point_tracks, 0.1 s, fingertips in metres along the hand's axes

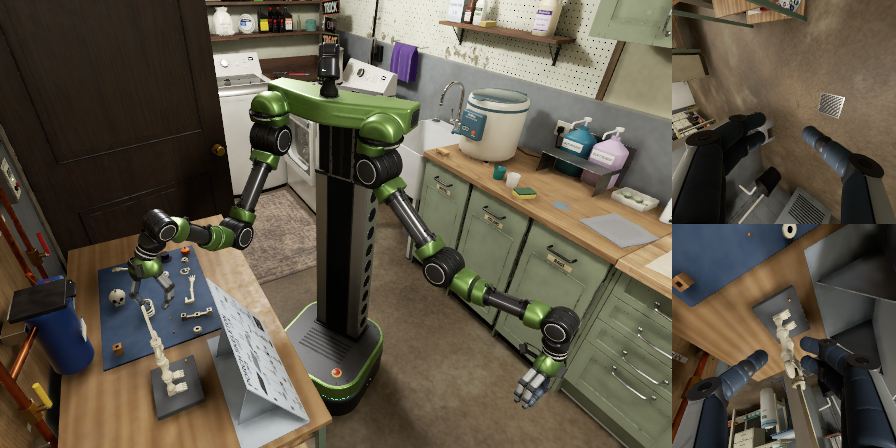R -523 234 1119, 17 96 21, 98 -18 4, 35, tips 0 -26 145, 12 26 147, -12 25 146. L 518 478 1044, -48 88 7, 72 34 61, 40, tips 0 29 146, 12 -28 147, -12 -28 147. Base. Camera 1069, 2 -83 -55
0: (143.7, 264.6, 1.094)
1: (145.6, 305.3, 1.118)
2: (164.4, 301.7, 1.120)
3 thumb: (0.000, -0.026, 0.145)
4 index: (0.012, 0.026, 0.147)
5 middle: (-0.012, 0.025, 0.146)
10: (548.9, 361.7, 1.035)
11: (530.6, 400.1, 1.062)
12: (521.4, 398.7, 1.025)
13 thumb: (0.000, 0.029, 0.146)
14 index: (0.012, -0.028, 0.147)
15 middle: (-0.012, -0.028, 0.147)
base: (0.000, 0.000, 0.000)

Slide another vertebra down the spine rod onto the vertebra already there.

0: (147.5, 253.4, 1.170)
1: (147.9, 291.3, 1.195)
2: (164.8, 289.4, 1.191)
10: (548.9, 361.9, 1.035)
11: (530.7, 400.2, 1.062)
12: (521.4, 398.9, 1.025)
13 thumb: (0.000, 0.028, 0.146)
15 middle: (-0.012, -0.027, 0.147)
